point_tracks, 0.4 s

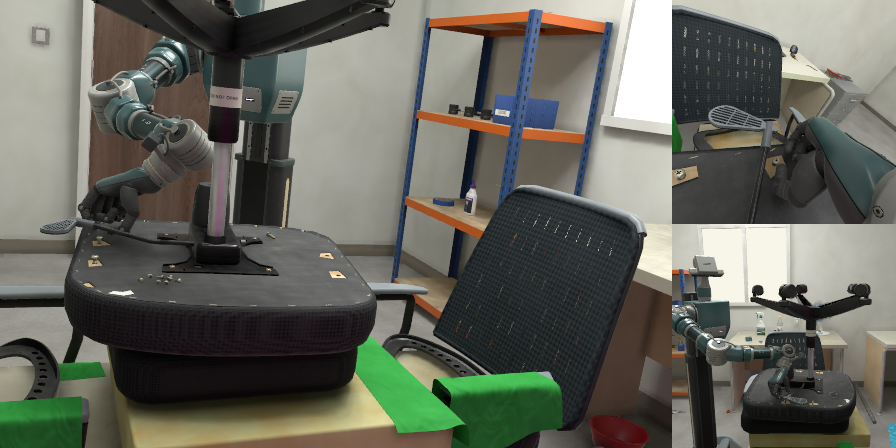R -413 18 1205, -28 96 -10, -94 -25 23, 9, tips 18 30 107, 18 64 107, 6 43 74, -10 40 66, -21 39 59. Camera 1144, 11 -97 -21
0: (121.6, 168.8, 1.216)
1: (107.9, 235.5, 1.201)
2: (93.8, 231.4, 1.208)
3: (0.018, 0.030, 0.107)
4: (0.018, 0.064, 0.107)
5: (0.006, 0.043, 0.074)
6: (-0.010, 0.040, 0.066)
7: (-0.021, 0.039, 0.059)

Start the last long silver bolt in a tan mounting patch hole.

0: (133.7, 157.6, 1.239)
1: (122.4, 223.2, 1.225)
2: (107.8, 219.5, 1.230)
3: (0.017, 0.030, 0.107)
7: (-0.021, 0.040, 0.059)
